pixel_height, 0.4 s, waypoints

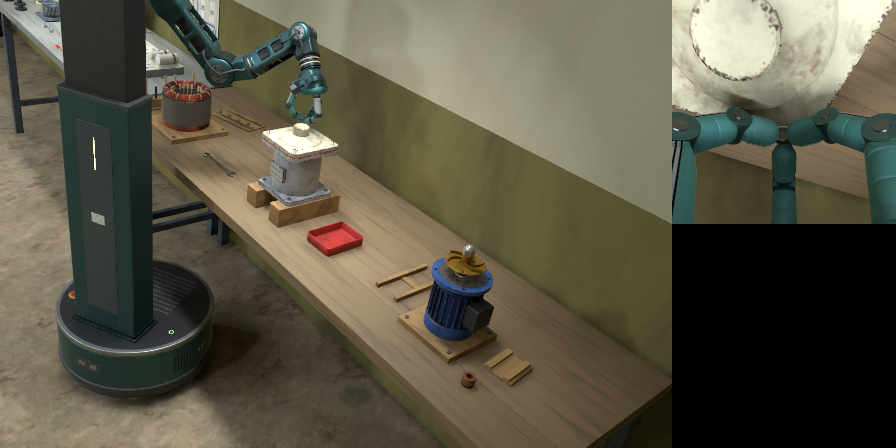R 12 738 1816, 0 100 0, -52 0 85, 10, tips 0 -14 136, 10 6 137, -12 7 136. Base. Camera 986, 7 51 86, 99 -13 0

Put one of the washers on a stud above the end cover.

R304123233500498500490t500504498i498497498m502497498 B500500500
